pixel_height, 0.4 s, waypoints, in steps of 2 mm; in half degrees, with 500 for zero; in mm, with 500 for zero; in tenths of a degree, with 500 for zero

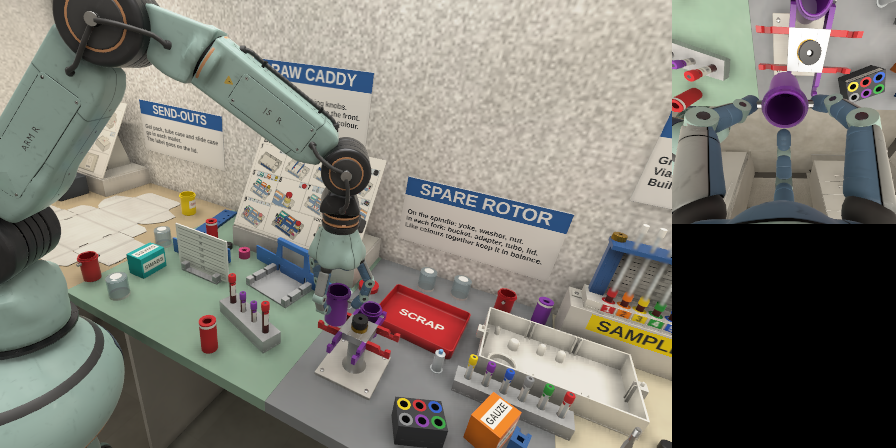R 28 420 539, 0 100 0, 56 0 -83, 54, tips 0 -40 146, 35 21 147, -21 12 143. Base. Camera 1474, 4 44 90, 100 -8 0

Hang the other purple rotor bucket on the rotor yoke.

R345321514500506500485t500512497i489484496m500500500 B500500500
